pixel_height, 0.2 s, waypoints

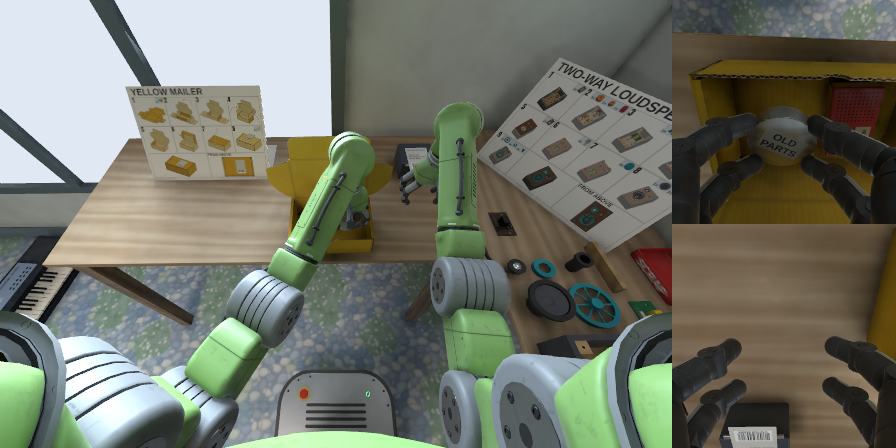R 237 555 484, 0 99 15, -100 0 -3, 63, tips 19 -40 147, 18 40 147, -18 40 147, -18 -40 147. L 27 583 421, 0 99 13, -100 0 -2, 36, tips 19 24 145, 18 -28 146, -18 -25 146, -18 22 146. Base. Head 0 55. Camera 691, 0 82 57, 100 0 0

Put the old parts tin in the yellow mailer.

R420194136500500500499t500500500i500500500m500500500r500500500 L344227064500500500485t498468485i506548473m506545473r506458474 B500500500
